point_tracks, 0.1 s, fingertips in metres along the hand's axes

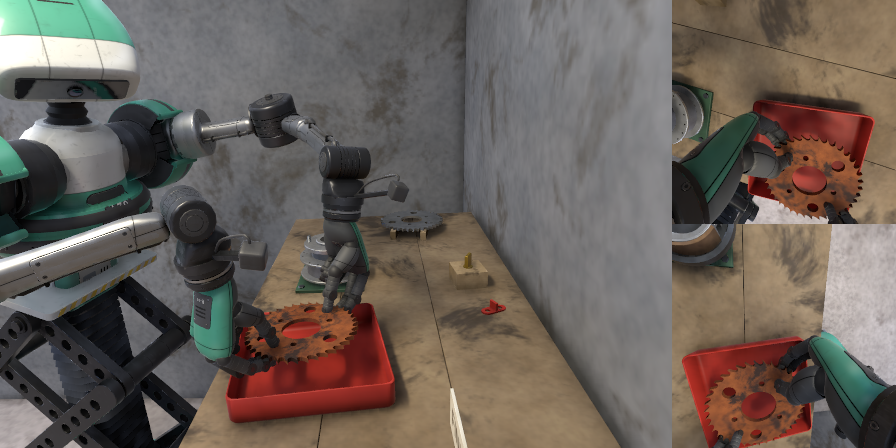R -91 167 626, 53 43 74, -39 89 -24, 7, tips 15 38 124, 24 61 125, 6 59 126, -10 43 56, -22 41 51. L -9 127 715, -44 85 -30, -49 -51 -71, 6, tips 16 -43 123, 24 -64 125, 7 -64 125, -10 -43 56, -22 -42 51. Base. Camera 1249, -7 -95 -32
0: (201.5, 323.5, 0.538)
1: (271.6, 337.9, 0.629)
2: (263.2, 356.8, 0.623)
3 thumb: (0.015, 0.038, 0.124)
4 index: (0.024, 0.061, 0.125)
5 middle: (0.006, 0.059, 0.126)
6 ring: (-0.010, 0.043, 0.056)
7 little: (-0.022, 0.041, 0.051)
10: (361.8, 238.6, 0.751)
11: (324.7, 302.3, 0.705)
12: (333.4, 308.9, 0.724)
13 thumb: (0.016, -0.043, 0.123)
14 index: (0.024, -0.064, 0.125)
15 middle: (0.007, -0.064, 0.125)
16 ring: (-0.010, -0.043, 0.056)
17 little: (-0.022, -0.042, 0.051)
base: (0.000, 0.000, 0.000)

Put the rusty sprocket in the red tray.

0: (202.1, 322.9, 0.540)
1: (271.0, 340.0, 0.630)
2: (264.7, 354.2, 0.626)
3 thumb: (0.017, 0.046, 0.121)
4 index: (0.023, 0.056, 0.124)
5 middle: (0.006, 0.051, 0.122)
6 ring: (-0.011, 0.042, 0.056)
7 little: (-0.021, 0.041, 0.052)
10: (362.4, 238.2, 0.753)
11: (326.7, 302.7, 0.710)
12: (333.2, 307.6, 0.724)
13 thumb: (0.016, -0.049, 0.121)
14 index: (0.023, -0.058, 0.124)
15 middle: (0.006, -0.059, 0.123)
